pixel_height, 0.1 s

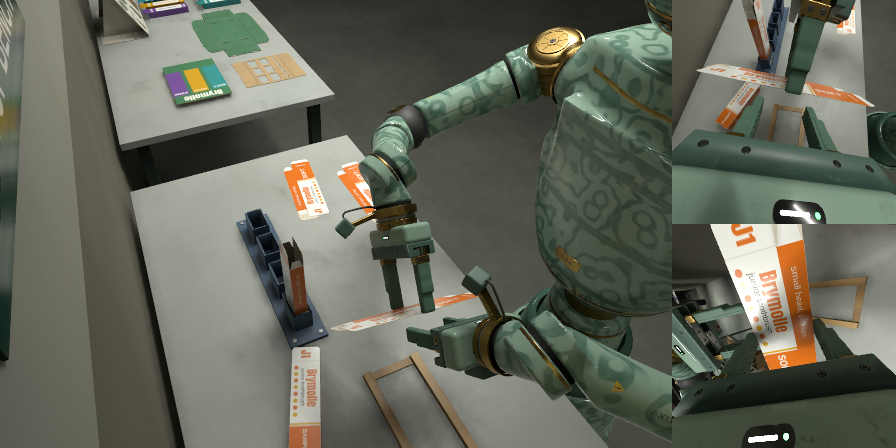R 105 619 477, 16 70 -69, -42 68 60, 77. L 129 605 416, -44 66 61, 89 21 40, 55. Base. Camera 847, -1 68 73, 100 2 0

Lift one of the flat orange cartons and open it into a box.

R410302228500500500497 L422325224 B500500500
